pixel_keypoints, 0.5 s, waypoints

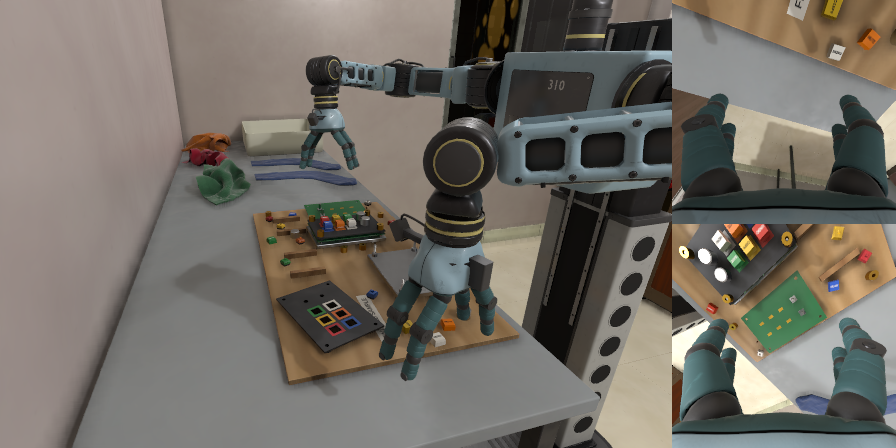R -18 -156 1003, 5 96 29, -93 -7 37, 112, tips 19 -66 131, 19 66 131, -19 66 131, -19 -66 131. L 124 136 470, 0 92 39, 83 -22 51, 112, tips 19 66 131, 19 -66 131, -19 -66 131, -19 66 131. Base. Camera 403, 0 -92 -39

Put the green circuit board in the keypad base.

R483338482508407535458413455t500500500i500500500m500500500r500500500 L613533500 B500500500
